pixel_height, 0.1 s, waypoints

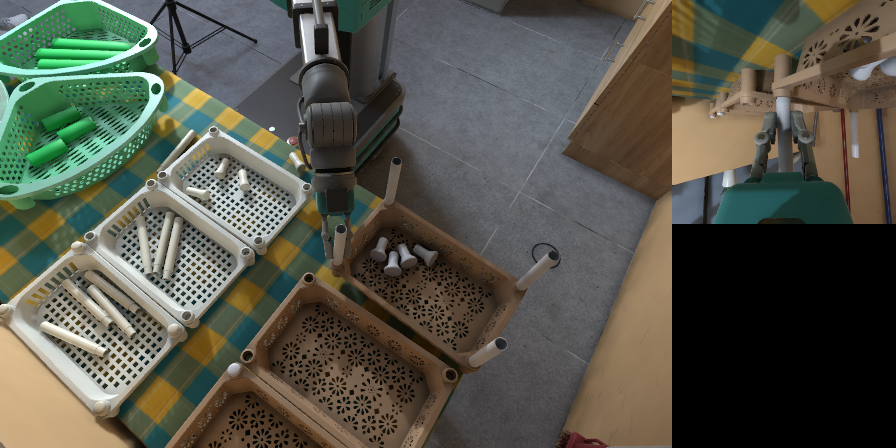R 10 599 283, 6 66 -75, 99 2 10, 15. Camera 688, 1 87 48, 100 -1 0

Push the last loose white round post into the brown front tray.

R337249089501500500485
